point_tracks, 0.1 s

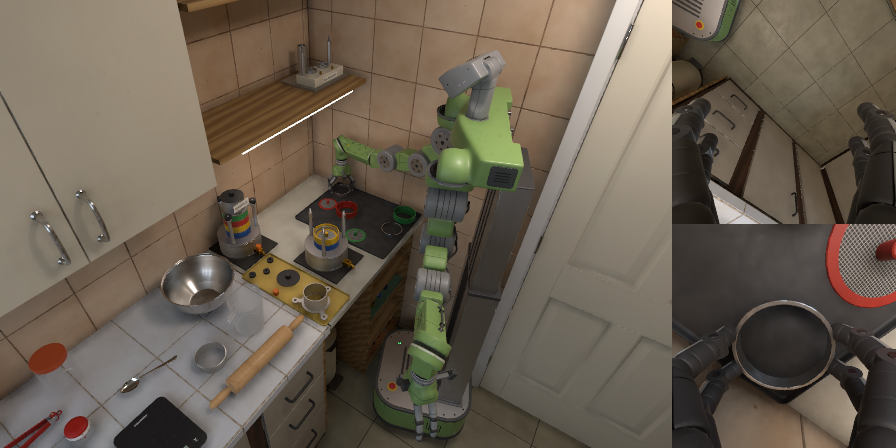R 28 -181 2096, 0 77 64, -98 12 -14, 81, tips 19 -48 147, 18 48 147, -18 48 147, -18 -48 147. L 205 472 1061, 0 77 63, 21 62 -76, 126, tips 18 74 147, 18 -74 147, -18 -74 147, -18 74 147. Base. Camera 1221, 0 -77 -63
0: (340.5, 167.4, 2.020)
1: (350.0, 186.5, 2.103)
2: (330.7, 188.6, 2.089)
3: (0.019, -0.048, 0.147)
4: (0.018, 0.048, 0.147)
5: (-0.018, 0.048, 0.147)
6: (-0.018, -0.048, 0.147)
10: (420.4, 380.6, 0.985)
11: (425.0, 433.6, 1.006)
12: (404.7, 379.6, 1.116)
13: (0.018, 0.074, 0.147)
14: (0.018, -0.074, 0.147)
15: (-0.018, -0.074, 0.147)
16: (-0.018, 0.074, 0.147)
base: (0.000, 0.000, 0.000)

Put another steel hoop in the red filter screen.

0: (336.9, 166.9, 1.988)
1: (344.9, 185.7, 2.075)
2: (328.9, 189.0, 2.053)
3: (0.018, -0.034, 0.146)
4: (0.018, 0.023, 0.144)
5: (-0.018, 0.024, 0.144)
6: (-0.018, -0.022, 0.144)
10: (420.3, 380.9, 0.985)
11: (425.0, 433.9, 1.005)
12: (404.7, 379.8, 1.116)
